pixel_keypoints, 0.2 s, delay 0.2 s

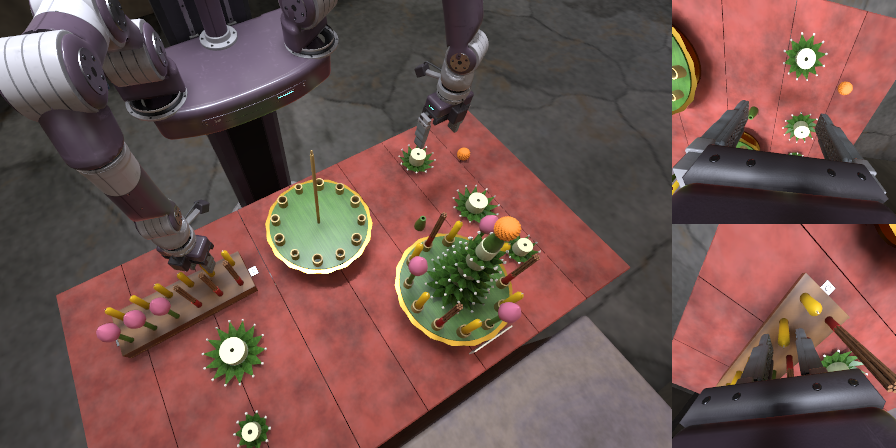R -318 96 822, 0 47 88, 98 15 -9, 34. L 249 -223 858, 0 46 89, 86 -45 23, 94. Base. Camera 1662, 0 -47 -89

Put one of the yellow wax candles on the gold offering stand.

R348531516357559513379564513 L613307500 B500500500
